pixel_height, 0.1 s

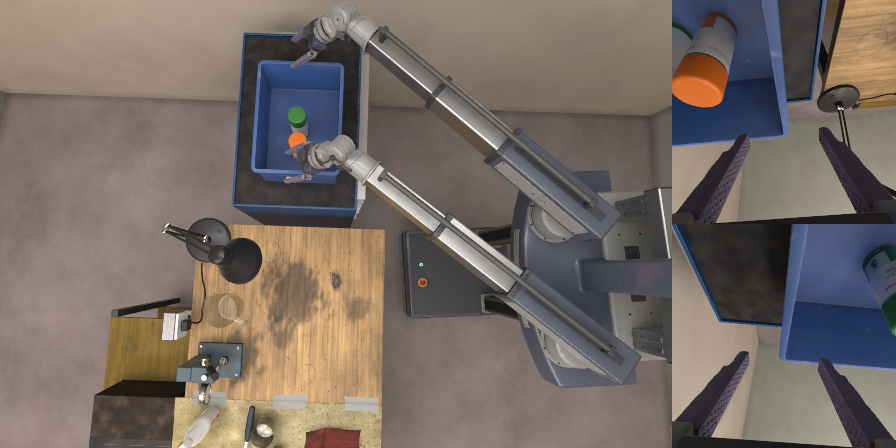R -128 1121 682, -65 76 2, -4 0 -100, 80. L -142 1120 308, -66 75 2, -4 0 -100, 80. Camera 1420, 0 99 12, 100 0 0

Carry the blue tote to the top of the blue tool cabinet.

R293049313500500498500 L287164314500500498500
